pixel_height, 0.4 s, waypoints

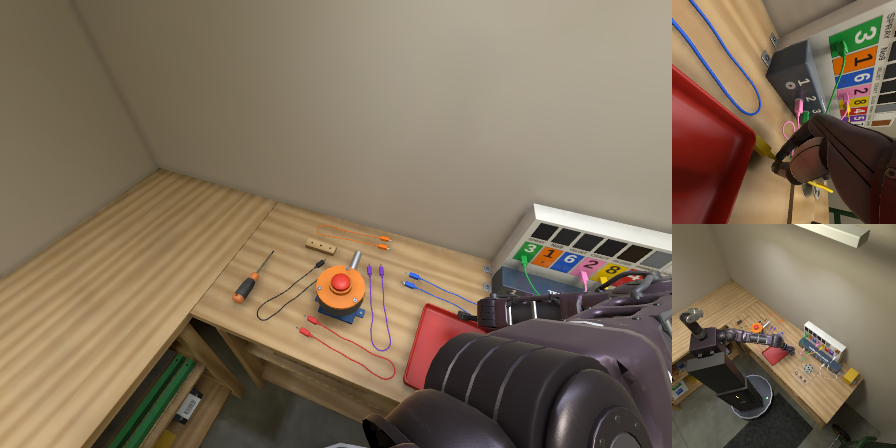R 450 693 268, 34 87 -36, 73 0 68, 0, tips 12 33 104, 14 46 105, 6 37 55, -8 35 49, -18 34 44. Base. Head -37 46. Camera 727, 1 72 69, 100 -1 0

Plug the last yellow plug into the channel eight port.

R519360022504523503500t500503499i501496498m500500501r500500501l500500500 B500500500
